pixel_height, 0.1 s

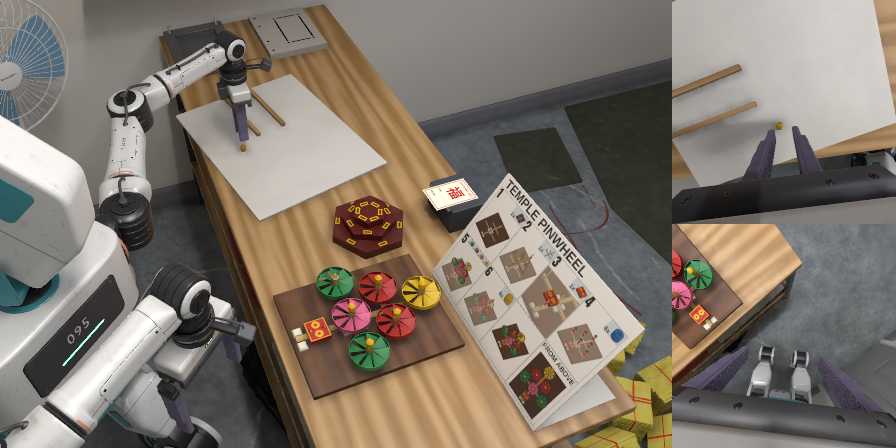R -206 924 511, 0 100 0, -44 0 -90, 128. L -260 1079 1367, 0 100 -1, 36 -1 -93, 31. Base. Camera 1160, 0 73 69, 100 0 0

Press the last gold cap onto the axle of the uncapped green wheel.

R210387236500500500500 L241135056501500500500 B500500500
